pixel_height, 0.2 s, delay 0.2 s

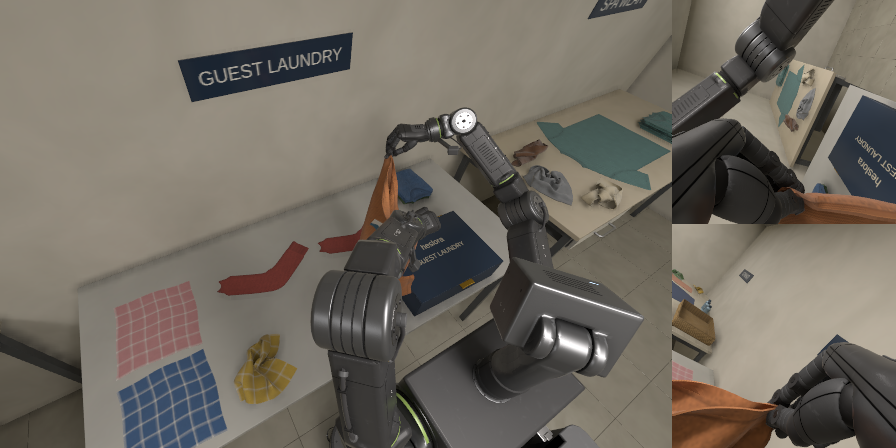R 178 533 702, -52 86 -2, -86 -52 -3, 0, tips 15 39 103, 19 46 107, 4 36 104, -11 38 102, -24 40 91. L 248 617 493, 1 88 48, -90 22 -38, 0, tips 13 -32 104, 19 -41 105, 3 -39 105, -11 -38 102, -23 -40 92. Base. Camera 1116, 4 77 64, 100 -5 0

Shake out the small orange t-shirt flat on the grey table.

R388159561500497498500t505538469i496470483m501489493r500500500l500500500 L437230527473494483500t507457469i495527482m502514491r500500500l499500500 B500500500
